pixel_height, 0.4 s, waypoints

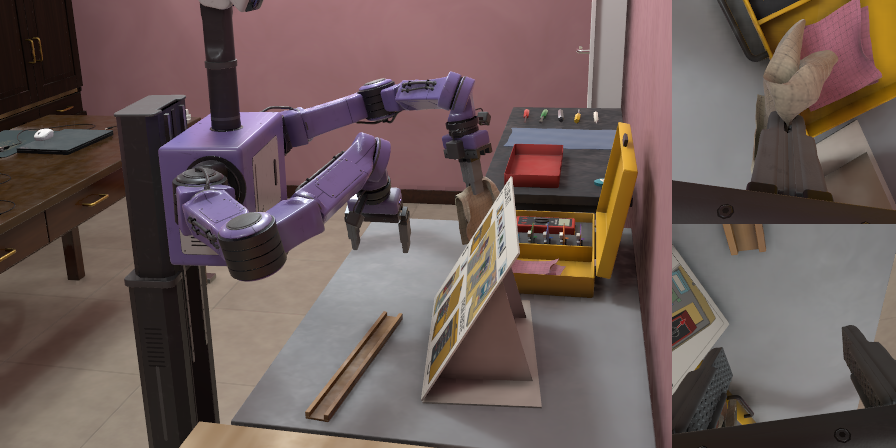R 62 607 1657, 10 93 36, -96 0 27, 90. L 275 563 1857, 18 98 -6, 64 -17 -75, 4. Base. Camera 756, -1 32 95, 100 4 0

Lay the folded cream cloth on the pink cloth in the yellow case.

R380242149500500500500 L543202168479444484497 B500500500
